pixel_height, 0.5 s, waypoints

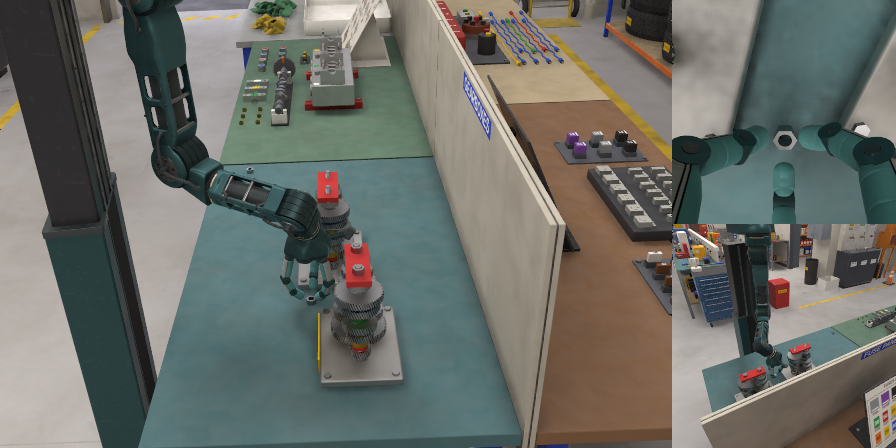R -85 881 1251, 0 100 0, -19 0 -98, 29, tips 0 -23 152, 20 11 153, -19 11 153. Base. Camera 914, -2 50 87, 100 4 0

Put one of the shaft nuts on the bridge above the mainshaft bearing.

R310296015500499500501t500500501i500500500m500500500 B500500500
